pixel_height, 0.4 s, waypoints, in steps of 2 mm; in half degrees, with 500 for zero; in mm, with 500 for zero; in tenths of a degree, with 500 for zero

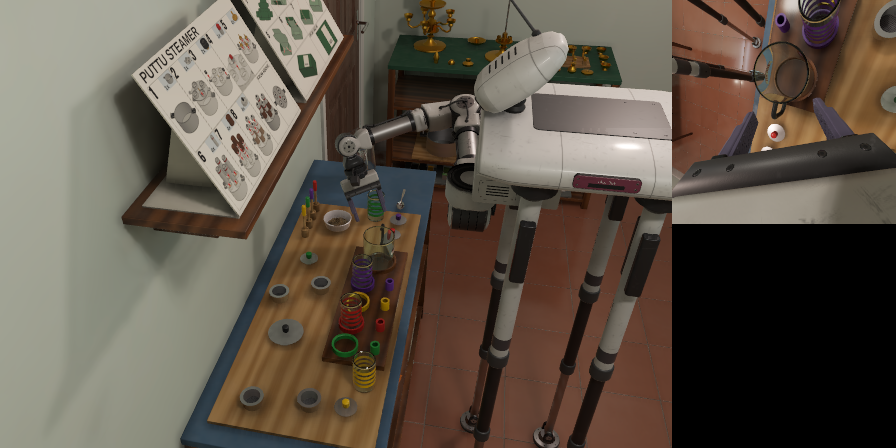R 80 1144 1574, 30 91 -29, -94 24 -23, 78. Base. Camera 2113, -1 60 80, 100 2 0

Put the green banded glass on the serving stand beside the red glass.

R370202480519550504500 B500500500
